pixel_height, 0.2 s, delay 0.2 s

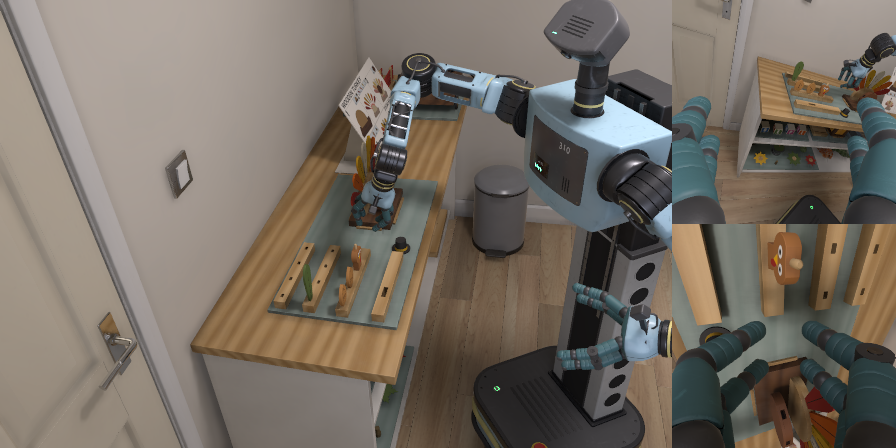R -4 965 1350, -29 94 19, -91 -33 23, 28, tips 19 -22 131, 19 22 131, -19 22 131, -19 -22 131. L 338 803 758, -83 23 50, 41 -35 84, 112, tips 19 66 131, 19 -66 131, -19 -66 131, -19 66 131. Base. Camera 1125, -6 58 81, 100 10 0

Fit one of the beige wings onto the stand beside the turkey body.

R351251132503499498499t500500500i500500500m500500500r500500500 L574325321500500500500 B500500500
